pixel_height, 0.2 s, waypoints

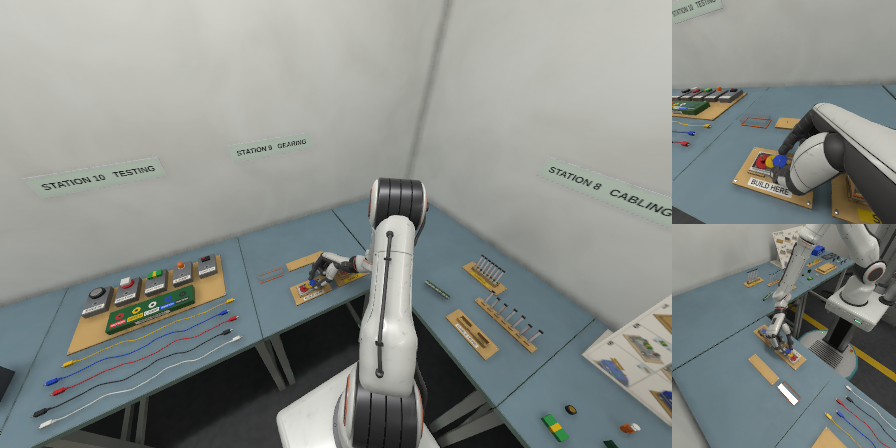R -92 794 568, -62 73 -29, -46 -4 89, 11, tips 22 43 177, 22 89 179, 9 62 97, -14 58 86, -30 57 78. Camera 837, 0 64 76, 100 0 0

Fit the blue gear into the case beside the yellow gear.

R313279045500500500502t500499500i500501500m500500500r500500500l500500500
